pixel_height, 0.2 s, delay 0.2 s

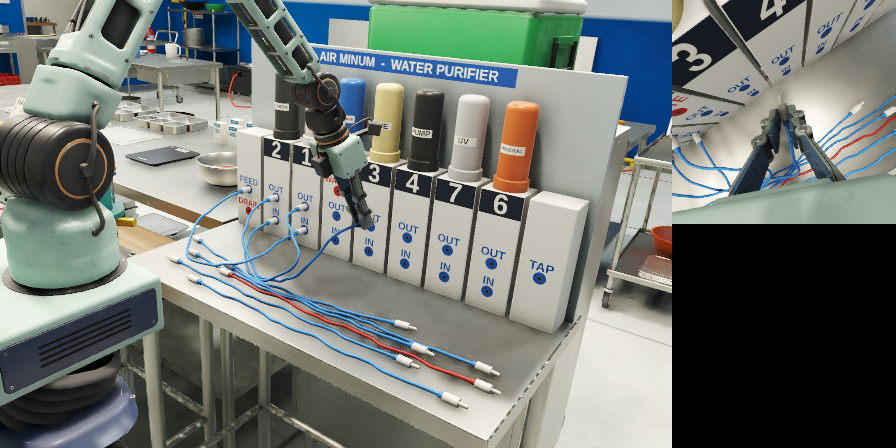R 70 399 1083, 35 91 23, 56 -1 -83, 13. Base. Camera 563, 2 36 93, 100 -5 0

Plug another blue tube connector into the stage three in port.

R353231116501469500487 B500500500
